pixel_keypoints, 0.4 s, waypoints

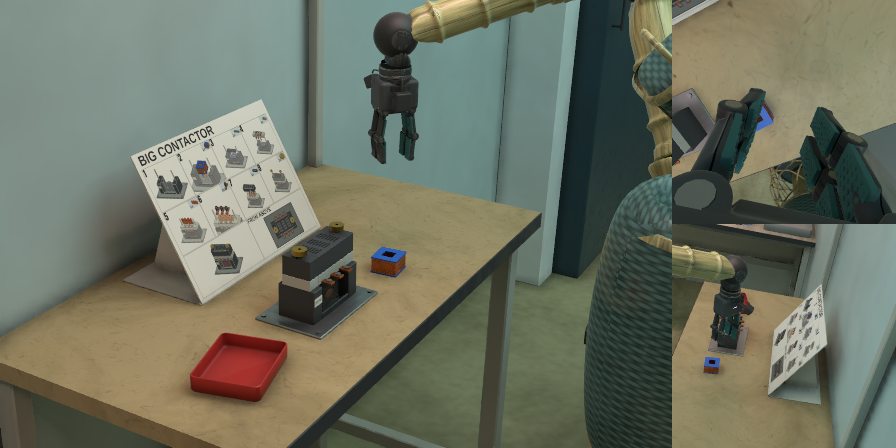R 113 -147 2122, -1 91 41, 94 -13 31, 46. Camera 937, 1 -92 -40

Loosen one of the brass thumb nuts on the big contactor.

R533309458517398465548401452
